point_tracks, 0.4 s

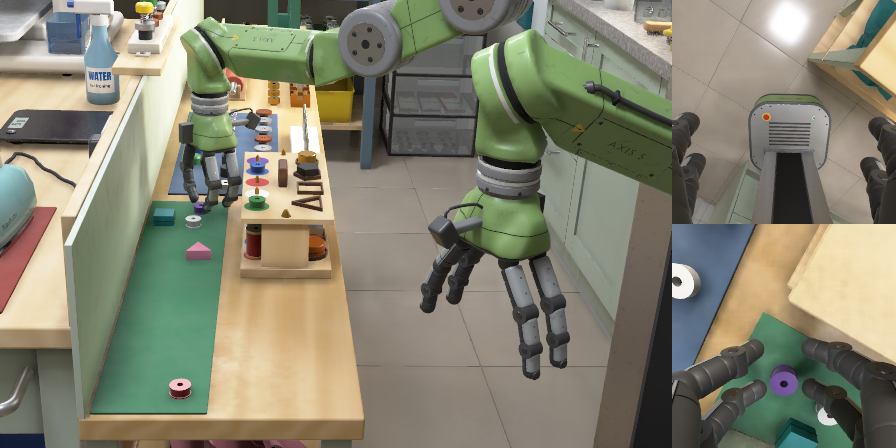R -209 -45 1612, -4 92 40, 57 35 -74, 28, tips 18 -23 146, 18 22 146, -18 22 146, -18 -23 146. L 155 103 970, -4 92 40, -58 -35 74, 126, tips 18 74 147, 18 -74 147, -18 -74 147, -18 74 147. Base. Camera 636, 4 -92 -40
0: (209.0, 127.3, 1.564)
1: (202.7, 191.5, 1.630)
2: (216.5, 201.0, 1.594)
3: (0.018, -0.023, 0.146)
4: (0.018, 0.022, 0.146)
5: (-0.018, 0.022, 0.146)
6: (-0.018, -0.023, 0.146)
10: (502.5, 215.5, 0.922)
11: (441.2, 296.4, 1.023)
12: (543.4, 358.3, 0.916)
13: (0.018, 0.074, 0.147)
14: (0.018, -0.074, 0.147)
15: (-0.018, -0.074, 0.147)
16: (-0.018, 0.074, 0.147)
base: (0.000, 0.000, 0.000)

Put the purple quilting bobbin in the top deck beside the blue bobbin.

0: (209.3, 131.4, 1.567)
1: (202.4, 194.9, 1.634)
2: (217.1, 205.2, 1.596)
3: (0.018, -0.023, 0.147)
4: (0.018, 0.023, 0.146)
5: (-0.018, 0.024, 0.147)
6: (-0.018, -0.024, 0.147)
10: (503.0, 215.5, 0.922)
11: (441.6, 296.3, 1.023)
12: (543.8, 358.4, 0.916)
